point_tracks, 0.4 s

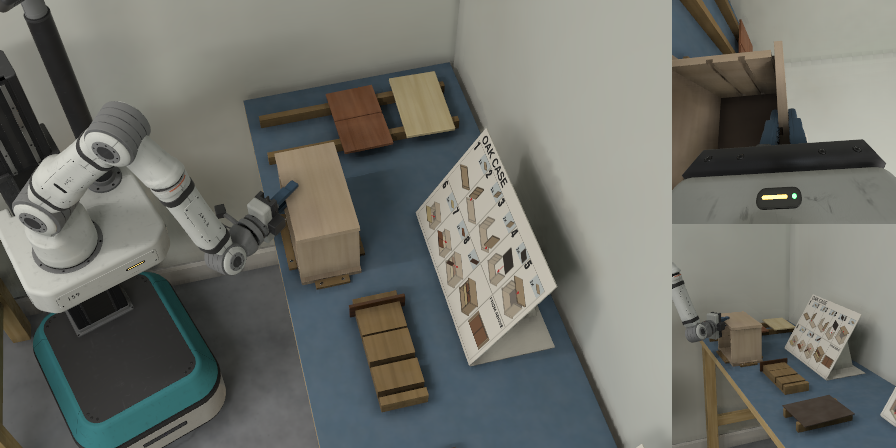R -97 -77 1927, 61 -66 45, -4 -59 -81, 12. Base. Camera 1680, -4 -59 -81
0: (256.4, 223.9, 1.873)
1: (291.9, 193.0, 1.940)
2: (290.8, 184.1, 1.914)
base: (0.000, 0.000, 0.000)

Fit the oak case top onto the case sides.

0: (256.2, 223.0, 1.871)
1: (291.7, 190.8, 1.933)
2: (291.0, 185.1, 1.917)
